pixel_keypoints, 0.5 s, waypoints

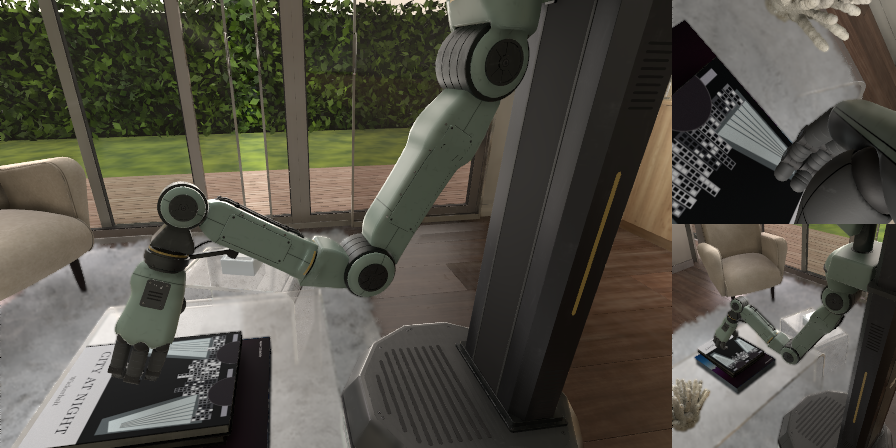R -309 217 631, -39 69 61, 2 67 -75, 50, tips 19 21 148, 27 90 150, 5 91 150, -16 91 146. Camera 1003, -1 -92 -40

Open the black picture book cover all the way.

R313710375309730392297806379t500499500i500500500m500500500r500500500
